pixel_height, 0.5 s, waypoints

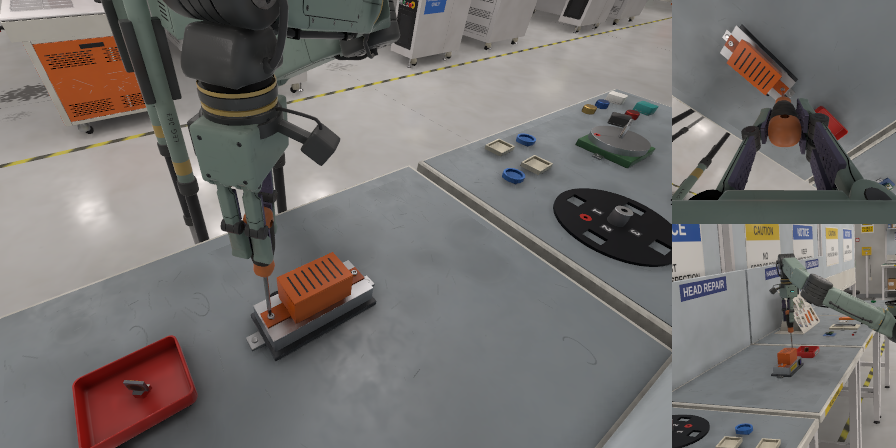R -76 277 285, 0 100 0, -25 0 -97, 31. Base. Camera 499, 3 67 74, 100 -4 0

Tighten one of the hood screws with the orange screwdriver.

R259238214500535500469 B500500500
